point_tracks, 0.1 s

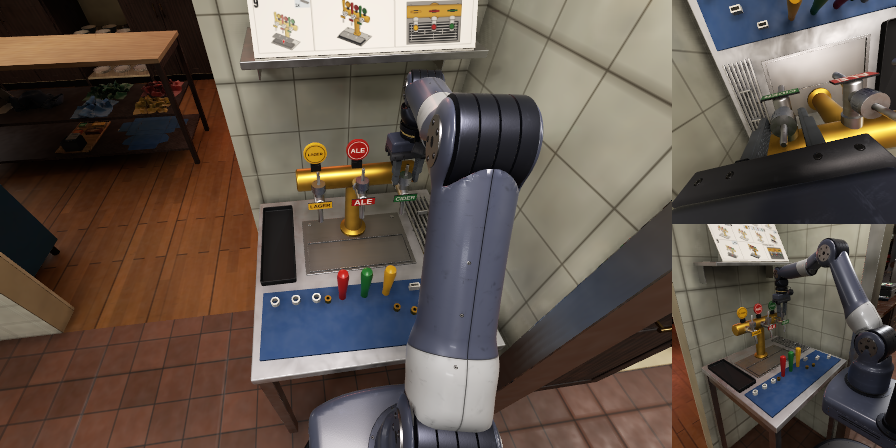R 175 -117 773, 0 68 73, -98 14 -13, 41. Base. Head -8 47. Camera 756, 0 -68 -74
0: (413.0, 134.4, 0.685)
1: (415.6, 175.2, 0.777)
2: (392.6, 178.2, 0.769)
base: (0.000, 0.000, 0.000)
head: (-0.132, 0.827)

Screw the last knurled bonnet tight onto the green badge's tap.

0: (413.2, 134.7, 0.686)
1: (416.8, 175.1, 0.779)
2: (391.8, 178.8, 0.769)
